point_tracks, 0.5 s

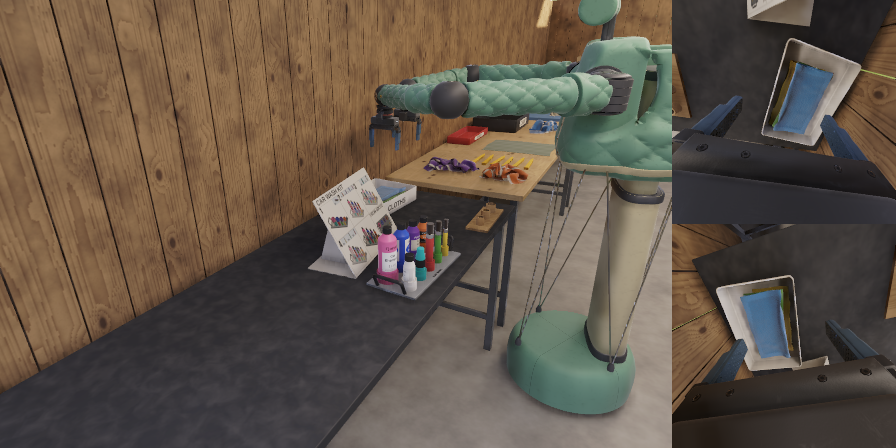R 320 -404 2054, 2 91 41, 82 22 -53, 110. L 206 -334 1907, 3 91 40, -82 -21 53, 110. Base. Camera 774, -5 -92 -39
0: (405.8, 108.5, 2.005)
1: (392.2, 133.5, 2.088)
2: (417.8, 136.7, 2.019)
10: (383.8, 116.2, 1.858)
11: (370.3, 142.9, 1.941)
12: (397.1, 146.4, 1.872)
base: (0.000, 0.000, 0.000)

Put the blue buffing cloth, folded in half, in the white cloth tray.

0: (418.0, 97.7, 1.980)
1: (403.7, 124.2, 2.057)
2: (431.1, 125.8, 1.996)
10: (399.8, 105.1, 1.815)
11: (385.2, 133.7, 1.892)
12: (414.6, 135.4, 1.831)
